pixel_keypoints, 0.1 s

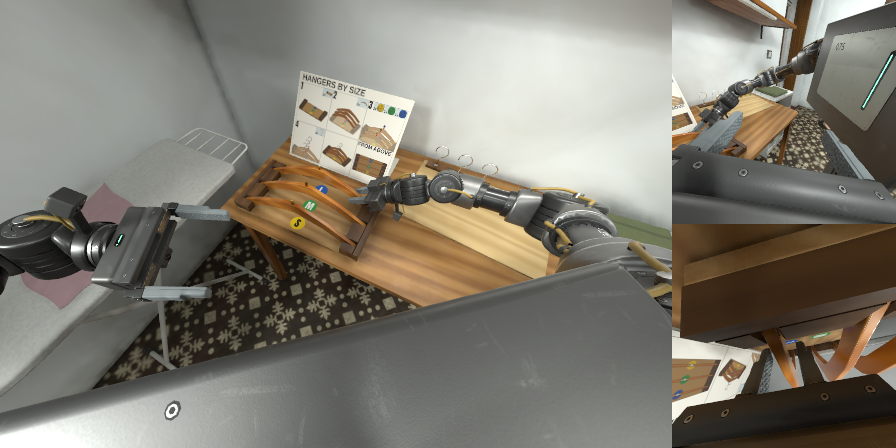R 64 -94 758, -74 -1 68, -45 75 -48, 34. L -183 39 329, 99 5 11, 1 87 -48, 110. Base. Camera 645, 0 -54 -84

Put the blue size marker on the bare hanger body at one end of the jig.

R551450487 B500500500
